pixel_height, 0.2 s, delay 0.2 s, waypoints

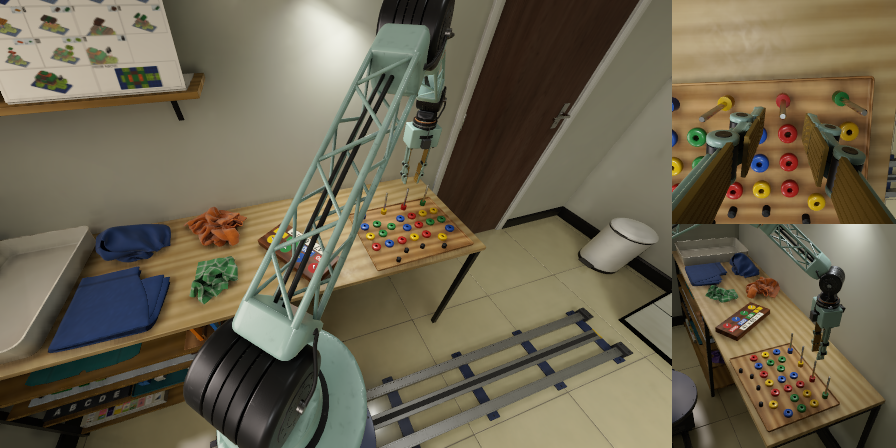R 342 626 955, 0 100 0, 99 0 13, 46. Base. Head -108 44. Camera 816, 0 69 72, 100 0 0

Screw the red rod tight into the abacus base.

R408183153 B500500500 E501500
